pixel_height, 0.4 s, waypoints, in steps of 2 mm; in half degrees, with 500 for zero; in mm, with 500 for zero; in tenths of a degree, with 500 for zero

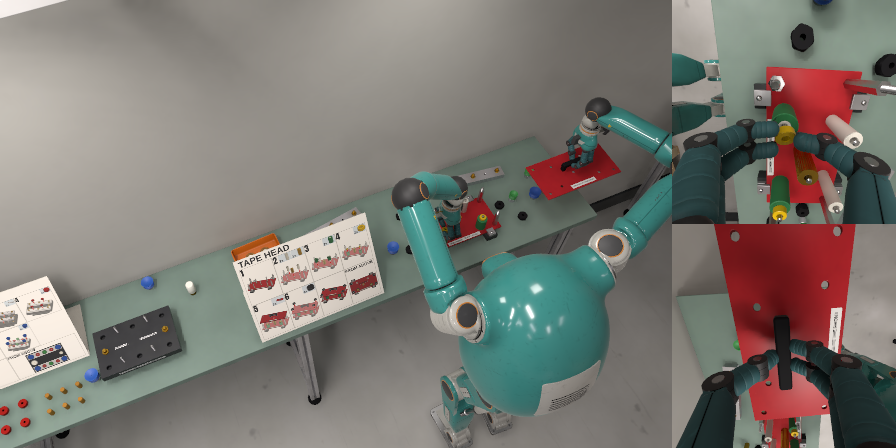R 725 1575 1273, 0 100 0, 38 0 -93, 9, tips 0 -13 144, 12 12 146, -12 13 146. L 295 1685 1080, -1 100 1, -38 -2 92, 13, tips 0 18 129, 12 -13 130, -12 -13 130. Base. Camera 2639, -3 83 55, 100 4 0

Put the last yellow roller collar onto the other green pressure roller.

R574159532500500500491t500537475i500466479m500466479 L444232469500500500487t500494497i500506498m500504499 B500500500
